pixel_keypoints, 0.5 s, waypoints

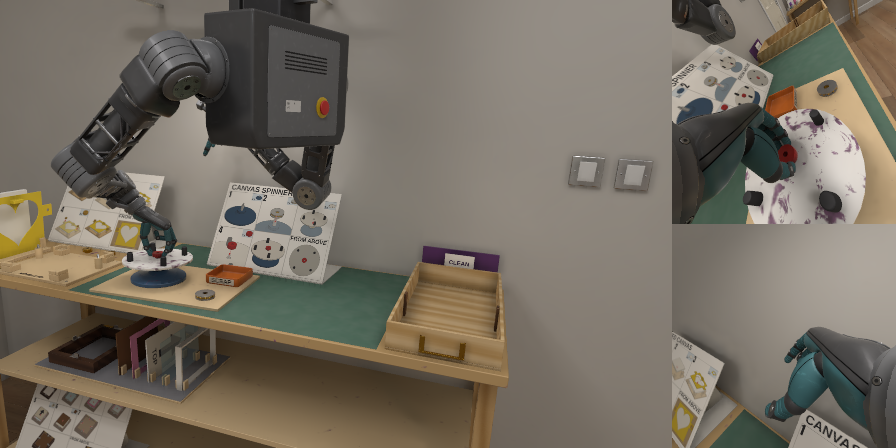R -428 -259 1628, -50 75 43, 7 -46 88, 48, tips 15 3 124, 15 90 125, 6 44 74, -10 40 66. L -535 83 1438, -5 97 24, -99 -1 -15, 24, tips 15 -28 124, 23 -67 125, 6 -67 124, -10 -40 65. Base. Camera 533, 5 -97 -23

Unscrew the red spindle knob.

R388341500t500500501i501500500m500500500r500500500 L320482500317540501327540499t504464484i498521493m499519493r500500494
